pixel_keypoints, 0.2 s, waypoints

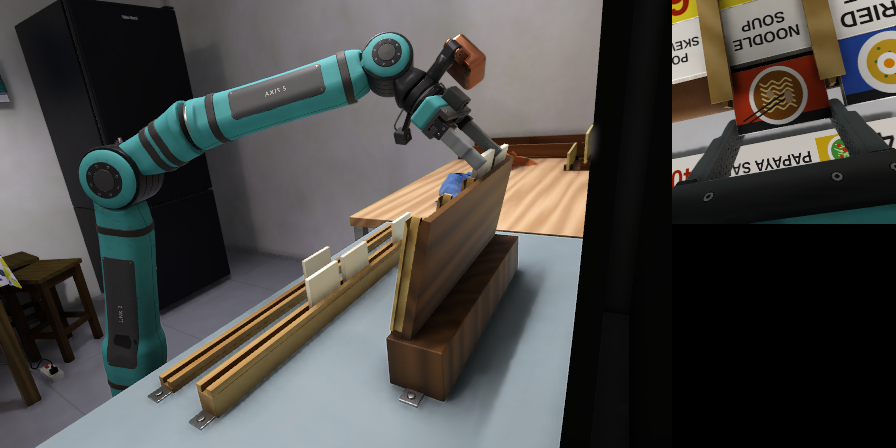R 238 -110 626, 66 72 -20, 57 -31 76, 86. Camera 373, -11 -95 -30

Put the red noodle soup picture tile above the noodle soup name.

R593328504637410511653394498
